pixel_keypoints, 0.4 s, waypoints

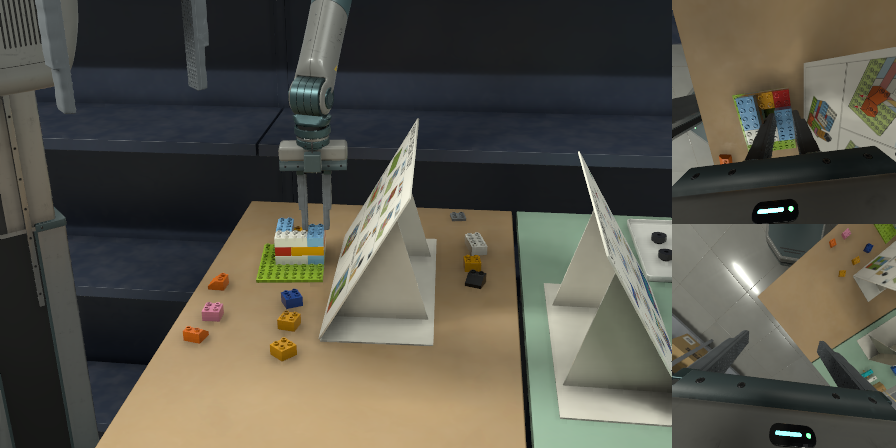R -202 -137 885, 2 91 40, 83 -24 51, 128. L -40 -3 1761, 2 91 41, 100 -1 -3, 31. Base. Camera 1604, -2 -91 -40

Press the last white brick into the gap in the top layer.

R284125500226314500365278500 L477403497 B500500500
